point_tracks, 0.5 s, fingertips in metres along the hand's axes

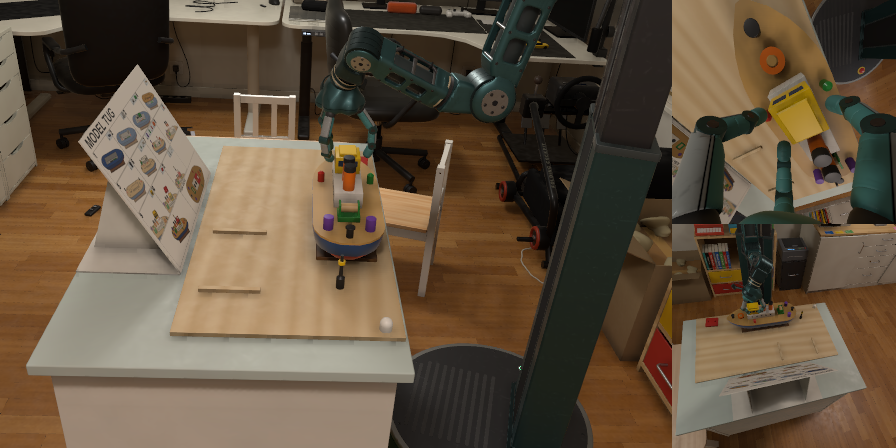R 3 -155 1371, -5 86 52, 52 46 -72, 66, tips 0 -32 153, 54 31 152, -27 16 152. Base. Camera 716, 6 -86 -51
0: (339.6, 94.3, 1.309)
1: (326.0, 141.3, 1.402)
2: (347.4, 157.1, 1.339)
3 thumb: (0.000, -0.032, 0.153)
4 index: (0.054, 0.031, 0.152)
5 middle: (-0.027, 0.016, 0.152)
base: (0.000, 0.000, 0.000)

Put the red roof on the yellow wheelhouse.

0: (342.8, 67.7, 1.321)
1: (329.6, 116.0, 1.414)
2: (350.6, 130.4, 1.352)
5 middle: (-0.027, 0.015, 0.151)
